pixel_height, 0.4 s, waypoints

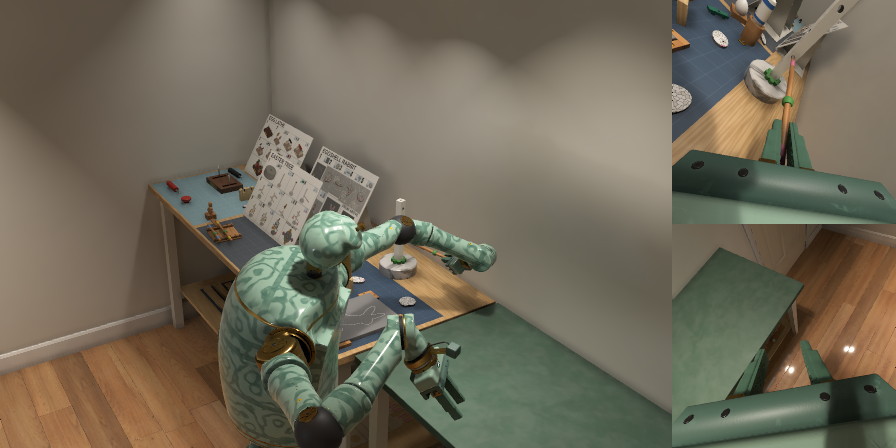R 261 1056 1310, 59 79 -15, -25 1 -97, 46. L 382 1229 2308, -41 43 80, 63 -50 59, 9. Base. Camera 1368, 0 43 90, 100 0 0

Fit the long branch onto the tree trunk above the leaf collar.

R456405312 L444257137501500500491 B500500500
